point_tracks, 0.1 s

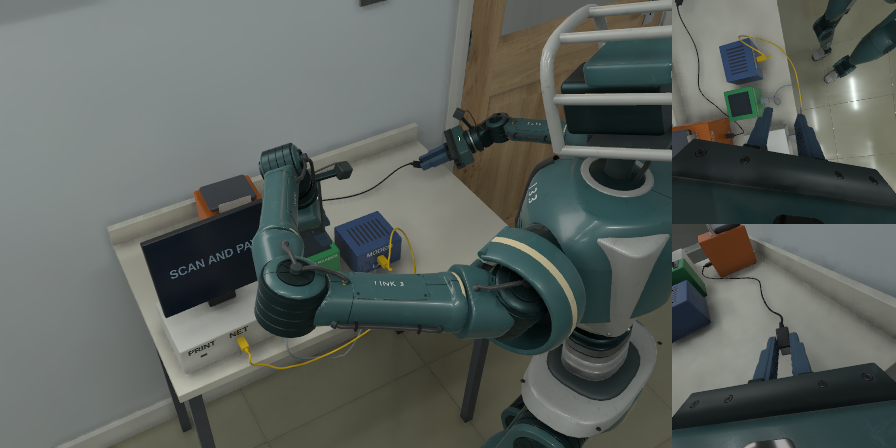R 232 -161 1809, -87 39 29, -7 -69 72, 17. L -22 13 1291, 31 52 80, 9 82 -57, 32. Base. Camera 1182, -2 -73 -68
0: (466.7, 141.7, 1.774)
1: (425.1, 165.7, 1.796)
2: (422.8, 156.9, 1.822)
10: (300.5, 194.2, 1.196)
11: (324.2, 241.3, 1.277)
12: (322.0, 218.4, 1.306)
base: (0.000, 0.000, 0.000)

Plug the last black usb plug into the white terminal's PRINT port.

0: (454.5, 142.8, 1.741)
1: (411.4, 164.9, 1.764)
2: (410.0, 159.9, 1.779)
10: (298.0, 192.4, 1.187)
11: (324.5, 239.2, 1.267)
12: (320.6, 216.6, 1.297)
